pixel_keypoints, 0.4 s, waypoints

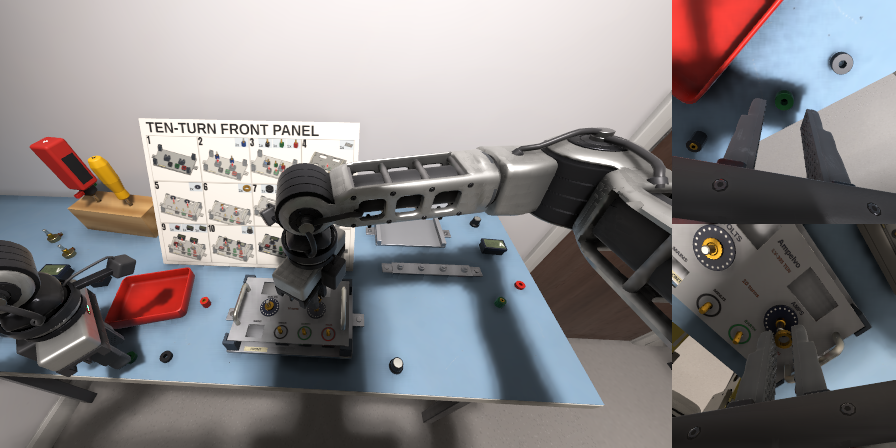R -33 119 425, 0 70 72, 49 -63 61, 14. L -349 200 406, 0 70 71, 68 53 -51, 31. Base. Head 0 46. Camera 473, 0 -70 -72

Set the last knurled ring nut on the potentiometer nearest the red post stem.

R471543507475616515480601496 L223636500 B500500500
